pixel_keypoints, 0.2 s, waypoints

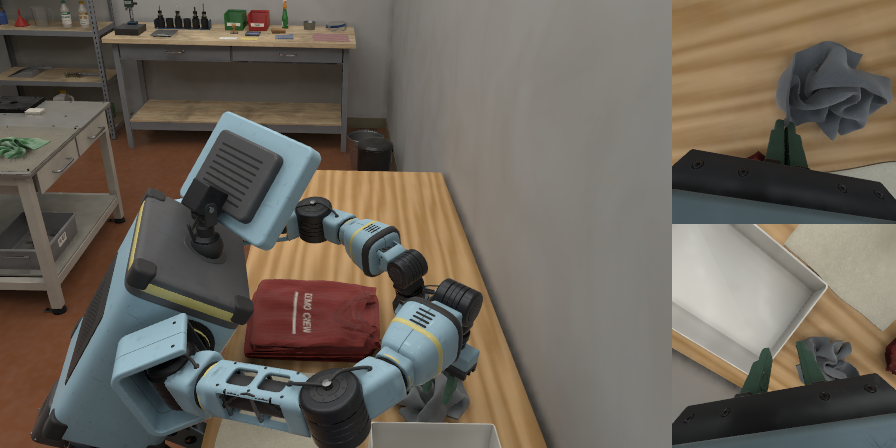R 200 329 1129, -10 90 42, -75 -35 56, 35. L 199 278 1406, 17 85 50, -43 52 -74, 2. Base. Camera 1041, 2 -87 -49

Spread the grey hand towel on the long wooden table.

R615672508615757507592734509 L575602507579662509581656504 B500500500
